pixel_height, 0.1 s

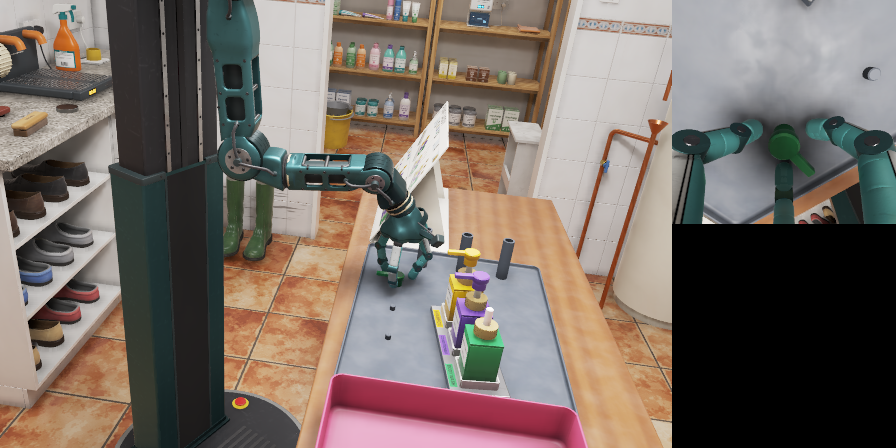R 181 662 1145, 0 100 0, -98 0 -19, 47, tips 0 -32 152, 28 16 153, -28 16 152. Base. Camera 692, 3 44 90, 100 -7 0

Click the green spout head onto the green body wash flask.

R397273030500500500491t500504500i495497500m504498500 B500500500
